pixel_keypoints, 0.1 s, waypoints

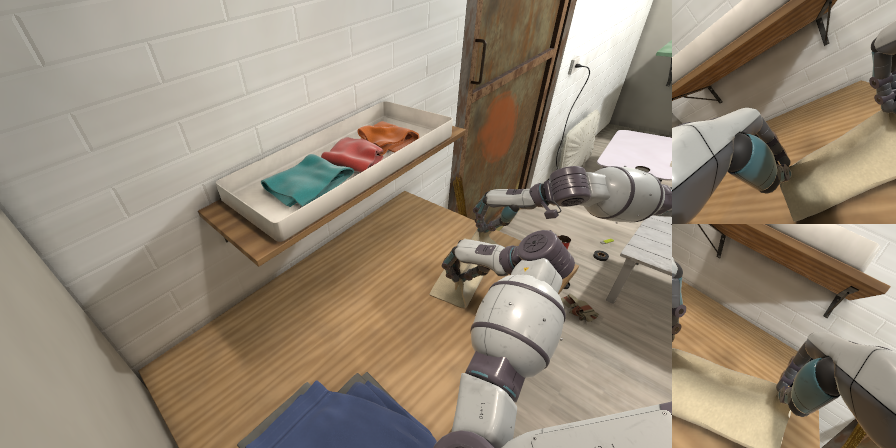R 448 11 1121, -19 71 67, -77 -53 35, 0, tips 20 55 150, 28 65 154, 6 67 152. L 332 134 988, -7 61 79, 83 48 -30, 0, tips 20 -51 152, 26 -69 155, 6 -65 152. Base. Camera 844, -11 -78 -61

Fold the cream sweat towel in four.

R677456477662506477655500478t506524489i501482492m501493497 L652536475639579477632573477t505471487i503522490m501506497 B500500500
